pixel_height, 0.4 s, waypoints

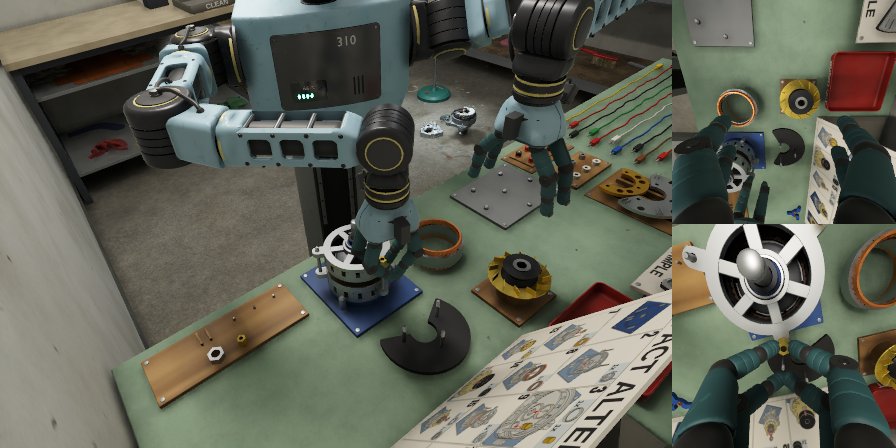R 37 488 462, 0 100 0, 93 0 37, 6, tips 19 -11 129, 19 11 130, -19 5 128, -19 -4 127. L 233 391 524, 0 100 0, 59 0 -81, 110, tips 19 63 131, 19 -63 131, -19 -63 131, -19 63 132. Base. Camera 611, -6 65 76, 100 9 0

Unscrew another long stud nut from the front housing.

R393257125500383500494t499534475i500453453m500461460r500539460 L516181221500500500499t500501500i500499500m500499500r500501500 B500500500
